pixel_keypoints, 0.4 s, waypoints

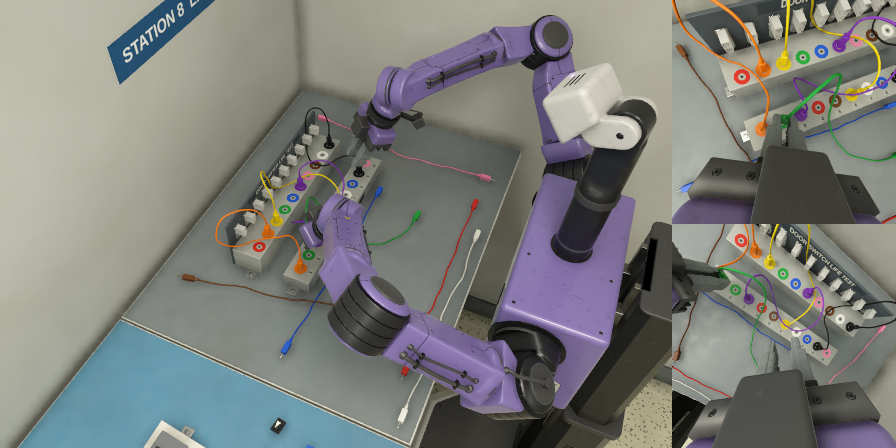R 46 -150 1329, -36 55 75, -33 -83 44, 21. L -58 27 1326, -32 18 93, 82 -44 37, 11. Base. Camera 1149, 0 -65 -76

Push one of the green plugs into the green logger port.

R542343500 L491509509478519507470525510 B500500500
